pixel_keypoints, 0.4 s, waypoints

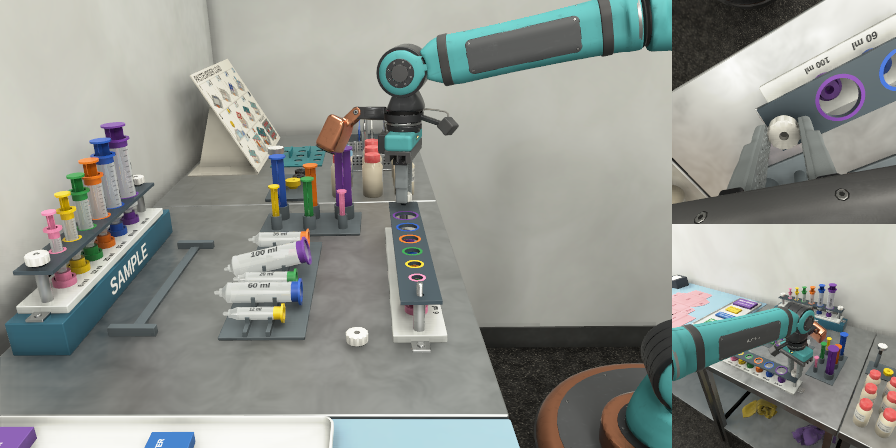R 127 -58 1088, 4 93 36, -30 35 -88, 28. Camera 430, -4 -93 -36

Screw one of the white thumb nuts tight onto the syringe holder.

R566360500568452489565457512
